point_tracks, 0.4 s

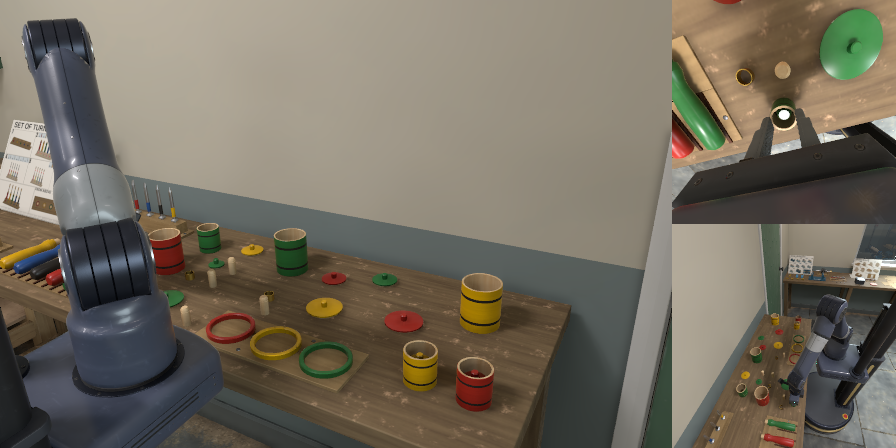R -503 133 1252, 4 92 38, 86 16 -49, 33. Base. Camera 1432, -4 -92 -38
0: (96.9, 233.6, 1.206)
1: (99.8, 280.7, 1.265)
2: (115.8, 285.9, 1.239)
base: (0.000, 0.000, 0.000)

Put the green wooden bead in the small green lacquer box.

0: (96.6, 212.4, 1.193)
1: (99.6, 261.0, 1.252)
2: (115.8, 265.8, 1.226)
